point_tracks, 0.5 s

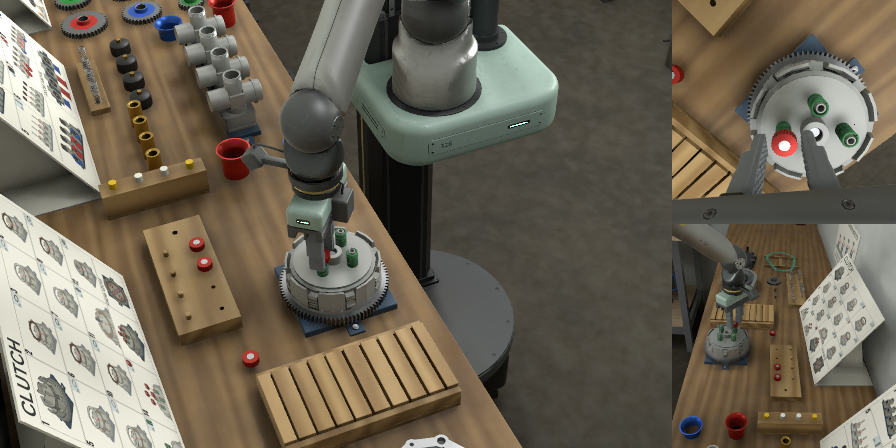R -19 38 1303, 4 73 68, 30 -66 69, 30. Base. Camera 1024, -5 -73 -68
0: (315.6, 184.5, 1.221)
1: (315.0, 263.6, 1.286)
2: (326.4, 238.6, 1.320)
base: (0.000, 0.000, 0.000)

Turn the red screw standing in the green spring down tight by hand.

0: (315.2, 184.6, 1.222)
1: (334.6, 259.2, 1.291)
2: (307.0, 243.4, 1.316)
